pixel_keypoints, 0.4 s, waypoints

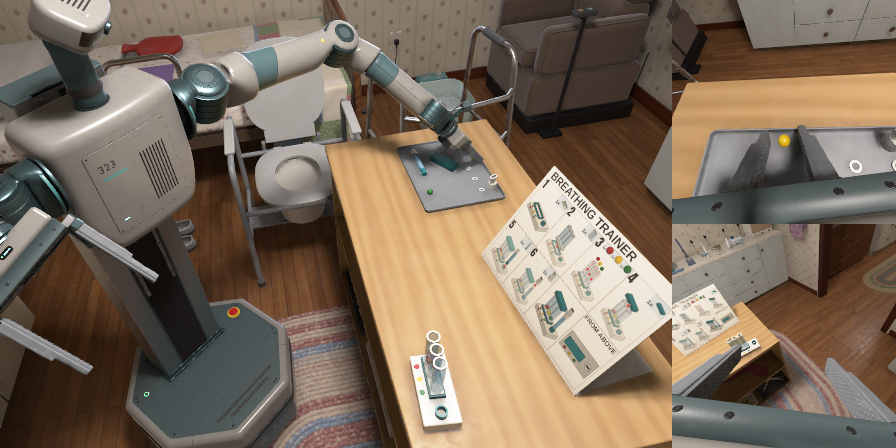R -291 126 655, 79 57 23, -47 80 -37, 128. L 453 -227 1610, 66 38 65, 31 65 -69, 43. Base. Camera 1780, -7 -71 -70

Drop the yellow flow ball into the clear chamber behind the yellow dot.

R199566500 L618368500639400506634390494 B501500499
